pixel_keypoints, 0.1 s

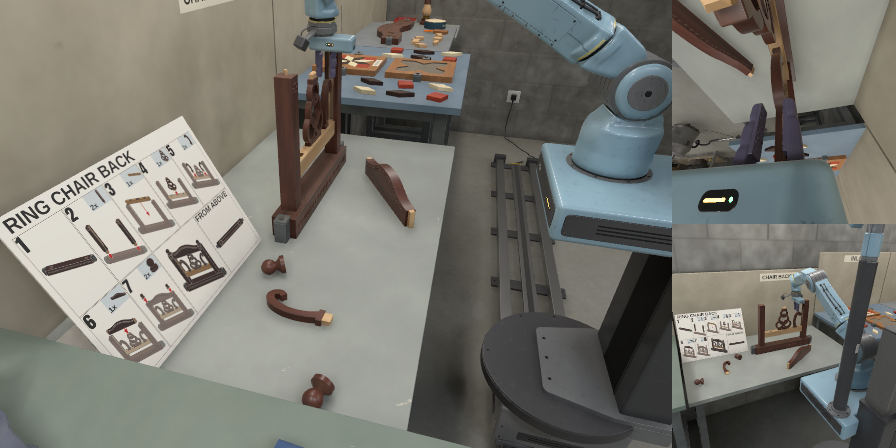R -34 -369 1133, -2 82 57, -96 -17 21, 20. Base. Camera 573, 1 -85 -53

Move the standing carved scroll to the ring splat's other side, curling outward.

R485196502493275502477273502
